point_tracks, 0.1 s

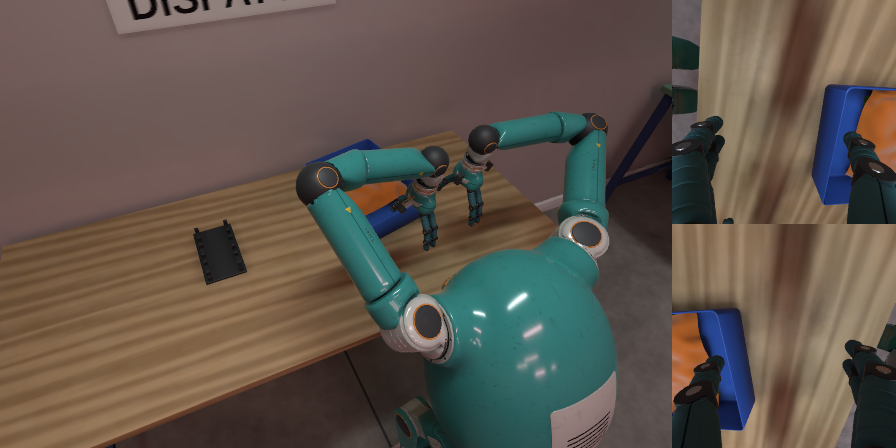R 350 -61 1196, -6 63 77, 55 67 -50, 126, tips 0 -76 146, 12 74 146, -12 74 147. L 207 4 1126, -7 63 77, -57 -66 49, 126, tips 0 76 145, 12 -74 146, -12 -75 146. Base. Camera 977, 1 -69 -72
0: (468.2, 172.2, 1.103)
1: (438.3, 186.5, 1.232)
2: (473.5, 218.7, 1.159)
3: (0.000, -0.076, 0.146)
4: (0.012, 0.074, 0.146)
5: (-0.012, 0.074, 0.147)
10: (420.7, 194.5, 1.034)
11: (393.7, 207.3, 1.162)
12: (428.7, 242.8, 1.091)
13: (0.000, 0.076, 0.145)
14: (0.012, -0.074, 0.146)
15: (-0.012, -0.075, 0.146)
base: (0.000, 0.000, 0.000)

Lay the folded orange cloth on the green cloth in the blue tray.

done
